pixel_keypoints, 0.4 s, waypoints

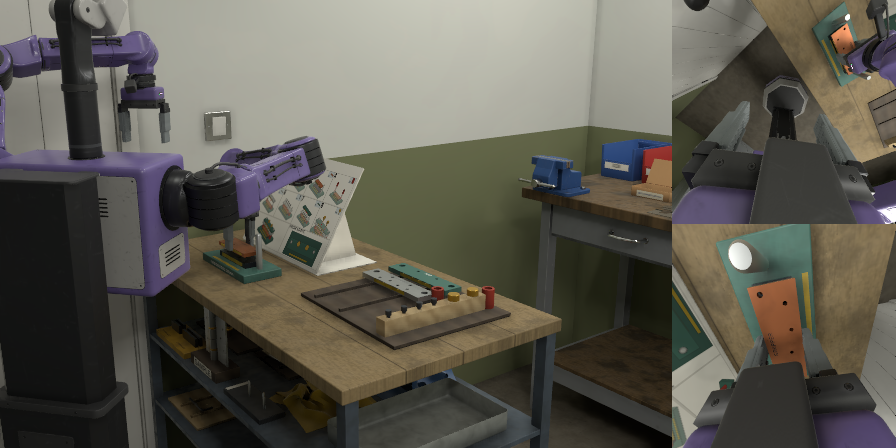R -256 53 1970, -1 97 24, -83 13 -54, 50. L -471 -215 1841, 1 97 26, 97 5 -23, 94. Base. Camera 621, -1 -97 -26

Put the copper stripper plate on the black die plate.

R403470502414533500393538503 L307296500 B500500501
